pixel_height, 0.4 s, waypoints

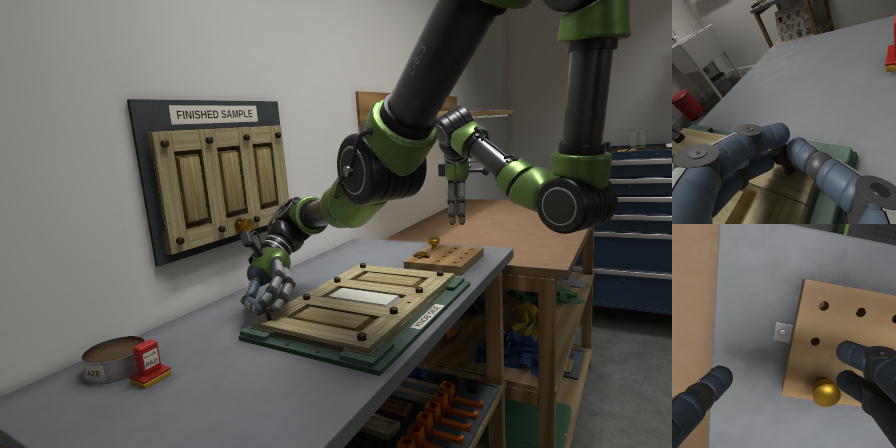R 296 228 1149, -1 100 -1, -32 -1 -95, 73, tips 0 -46 145, 12 45 147, -12 45 147. L -147 274 740, 4 33 -94, -87 47 12, 2, tips 0 10 146, 12 -5 145, -12 -13 147. Base. Camera 320, -2 19 98, 100 9 0

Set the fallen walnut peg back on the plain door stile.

R458214092500500500501t500500500i500500500m500500500 L264305043500500500498t500496498i500501500m500508497 B500500500
